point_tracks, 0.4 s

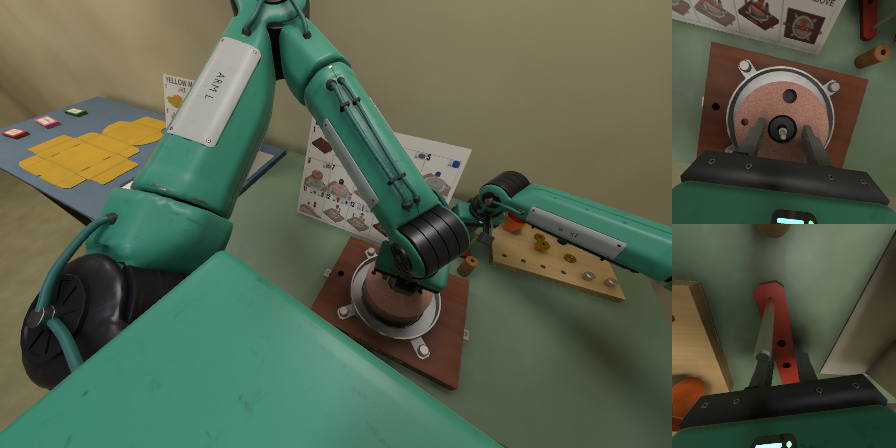R 375 19 680, 3 44 90, -99 -9 8, 29. L 135 116 465, 10 45 89, 92 31 -26, 53. Base. Camera 548, 0 -64 -76
0: (480.4, 210.0, 0.572)
1: (467.1, 230.0, 0.678)
2: (450.2, 228.5, 0.682)
10: (411.8, 261.3, 0.359)
11: (418.1, 285.4, 0.456)
12: (383.0, 272.3, 0.475)
base: (0.000, 0.000, 0.000)

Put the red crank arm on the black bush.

0: (492.8, 206.1, 0.542)
1: (471.0, 226.8, 0.650)
2: (463.7, 226.4, 0.651)
10: (410.8, 246.2, 0.339)
11: (417.7, 274.8, 0.435)
12: (381.0, 261.6, 0.454)
base: (0.000, 0.000, 0.001)
